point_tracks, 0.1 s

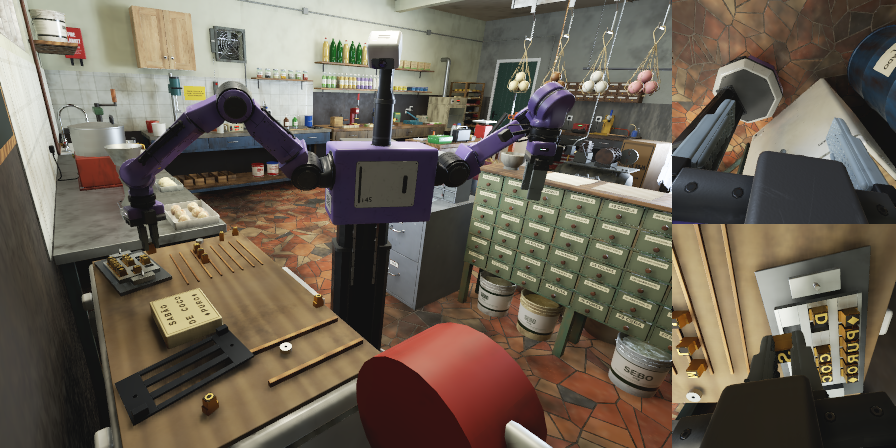R -548 60 1050, -2 93 36, -71 24 -67, 17. L 494 -86 901, -4 94 35, -33 32 -89, 94. Base. Camera 562, 3 -93 -36
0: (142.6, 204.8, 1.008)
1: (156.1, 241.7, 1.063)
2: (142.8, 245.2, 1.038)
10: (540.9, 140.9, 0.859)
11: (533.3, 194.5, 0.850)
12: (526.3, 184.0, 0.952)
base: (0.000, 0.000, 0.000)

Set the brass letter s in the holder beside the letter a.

0: (140.2, 209.5, 1.020)
1: (150.1, 246.6, 1.070)
2: (143.0, 248.5, 1.056)
10: (541.0, 140.9, 0.859)
11: (533.4, 194.6, 0.850)
12: (526.4, 184.0, 0.952)
